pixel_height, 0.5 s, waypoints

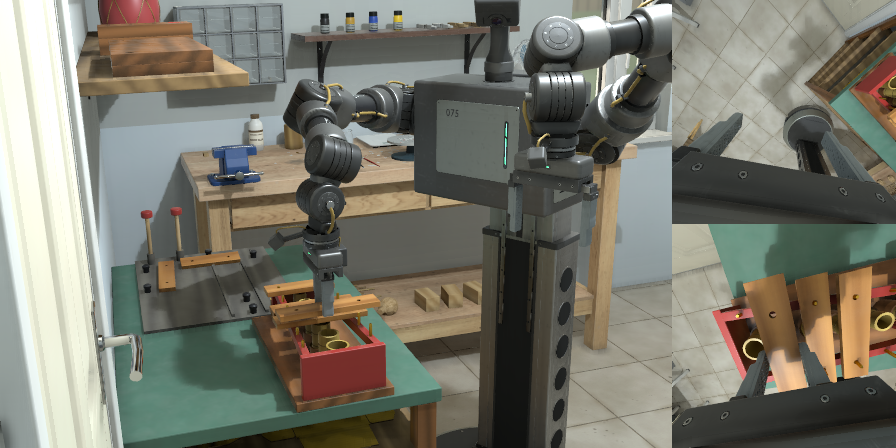R -40 582 1377, 0 100 0, -30 0 95, 41. L 323 376 1163, 0 100 0, -72 0 70, 110. Base. Camera 740, -1 29 96, 100 3 0

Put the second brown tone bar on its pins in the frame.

R323306154500500500492 L548229364 B500500500
